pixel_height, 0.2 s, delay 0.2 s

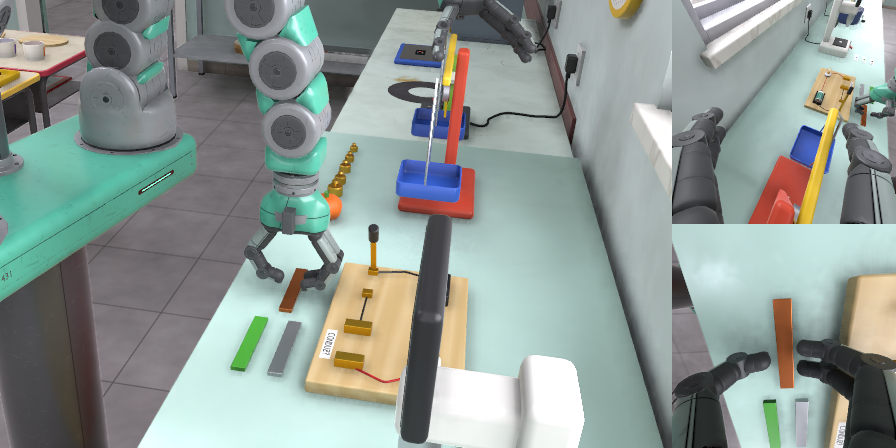R -33 561 911, 0 100 0, 99 0 -17, 25, tips 0 -22 129, 12 20 130, -12 20 130. L 244 291 1185, 20 58 -79, -97 2 -23, 126, tips 0 75 145, 12 -74 147, -12 -74 147. Camera 574, 2 45 89, 100 -5 0

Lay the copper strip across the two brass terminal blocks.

R293289002500500500503t500498500i500502501m500502501 L482050283
